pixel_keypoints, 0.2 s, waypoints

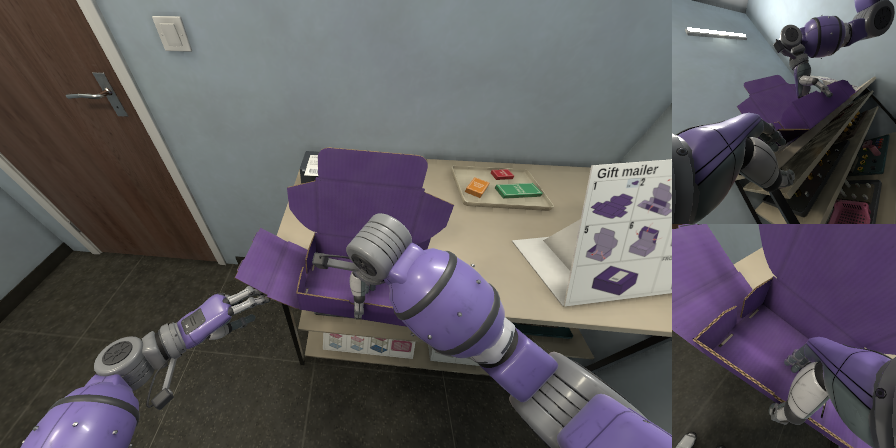R 48 163 539, -5 91 42, 13 -41 90, 68, tips 16 21 124, 21 105 125, 2 103 128, -12 107 122. L -184 199 580, 56 17 81, -55 81 21, 45, tips 15 -35 124, 21 -96 125, 5 -93 125, -10 -38 59. Base. Camera 1359, 0 -70 -71

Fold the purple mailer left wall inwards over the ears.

R528547518521644511523605503t499502500i501501500m500500501r500499500 L359601483405624477423591472t500499500m497490500r500500500 B500500500
